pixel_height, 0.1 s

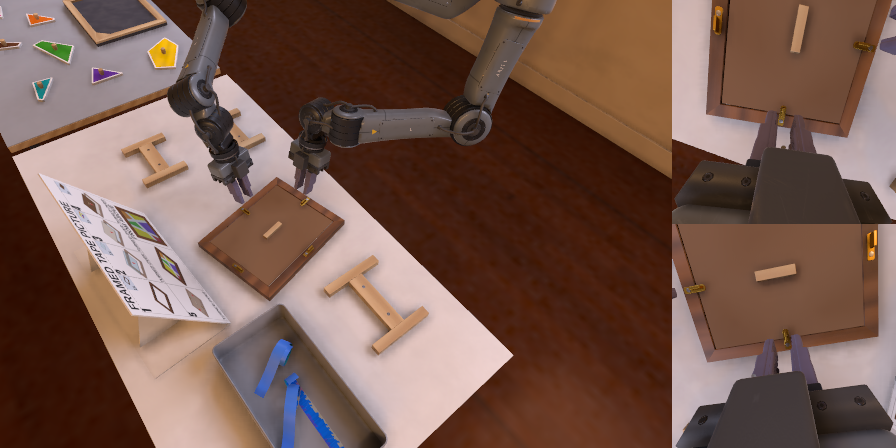R -202 869 729, 21 97 -16, -60 -1 -80, 20. L -47 869 765, -16 97 -21, -80 0 61, 20. Base. Camera 960, 4 80 59, 100 -4 0

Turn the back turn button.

R242193093500500500500 L303185092500500500500 B500500500
